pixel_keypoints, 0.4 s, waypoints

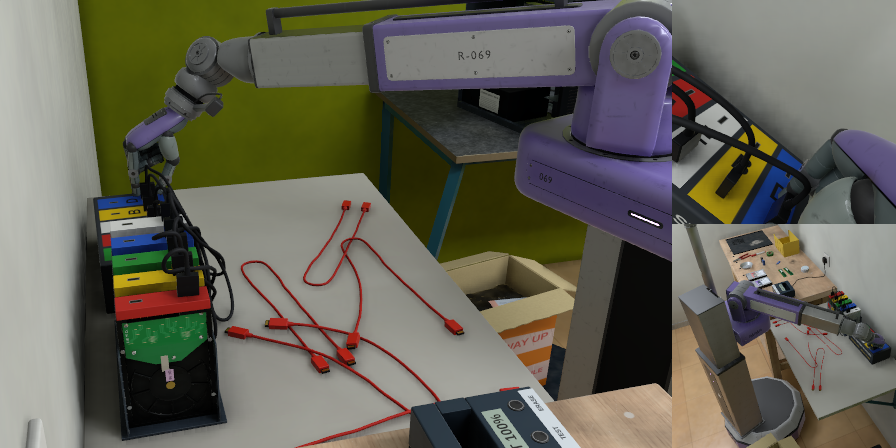R -306 -61 1287, -2 92 38, -94 11 -32, 1, tips 17 37 120, 14 73 123, 7 32 70, -8 29 64, -18 31 56. Base. Camera 604, 2 -90 -43

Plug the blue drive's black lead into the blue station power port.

R308338498322442499306445498t500495500i500506500m500500501r500500501l501500502 B500500500
